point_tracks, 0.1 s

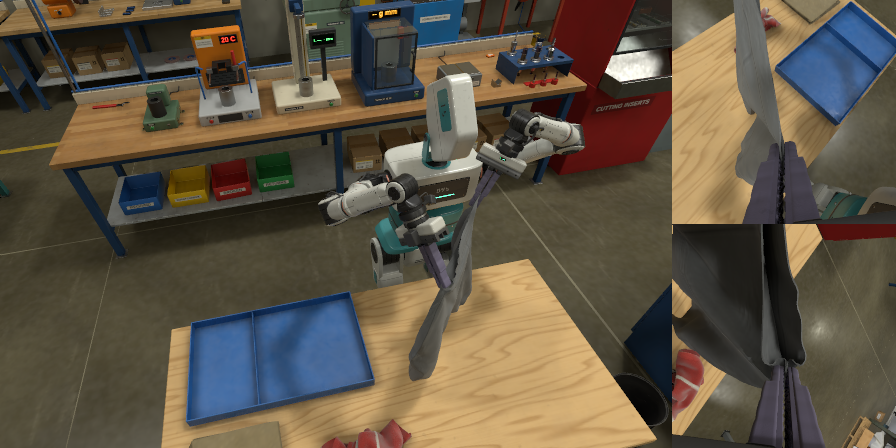R 269 145 1031, 42 90 14, 53 -12 -84, 3. L 415 -64 1228, -38 82 43, -86 -49 17, 4. Base. Camera 1386, -4 -71 -70
0: (423.5, 238.4, 1.014)
1: (438.9, 281.0, 1.041)
2: (445.8, 281.0, 1.021)
10: (495.7, 166.4, 1.177)
11: (470.2, 199.8, 1.230)
12: (477.4, 203.6, 1.226)
base: (0.000, 0.000, 0.000)

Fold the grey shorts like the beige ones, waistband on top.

0: (422.4, 244.8, 1.011)
1: (436.8, 288.1, 1.036)
2: (444.4, 288.2, 1.015)
10: (488.9, 171.6, 1.182)
11: (461.3, 203.5, 1.231)
12: (468.5, 207.7, 1.229)
